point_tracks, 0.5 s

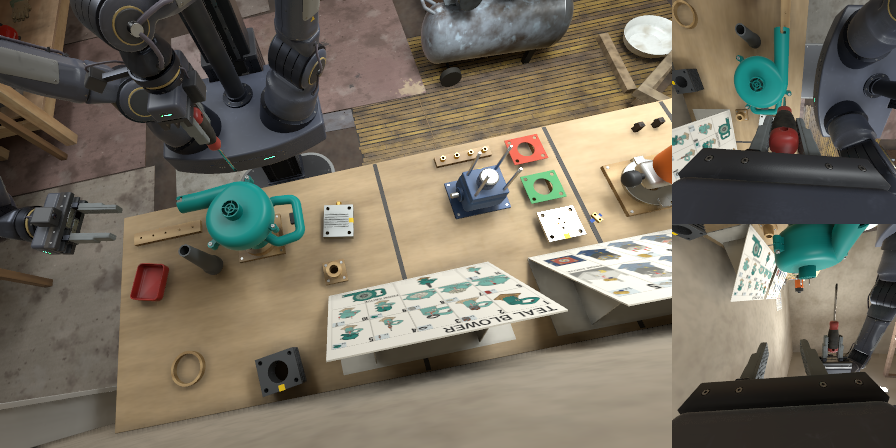R -429 -2 639, 100 -2 -3, -1 -94 35, 45. L -242 -173 609, 10 35 93, -12 -93 36, 32. Base. Camera 888, -10 -34 -93
0: (47.7, 222.9, 0.643)
1: (105.1, 238.1, 0.628)
2: (113.0, 206.0, 0.651)
10: (162.9, 77.4, 0.497)
11: (201.4, 115.7, 0.618)
12: (200.6, 139.3, 0.600)
base: (0.000, 0.000, 0.000)

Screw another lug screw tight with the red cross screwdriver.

0: (47.6, 223.2, 0.643)
1: (105.0, 238.5, 0.628)
2: (113.0, 206.3, 0.651)
10: (181.4, 87.7, 0.536)
11: (213.7, 123.8, 0.656)
12: (215.0, 141.7, 0.641)
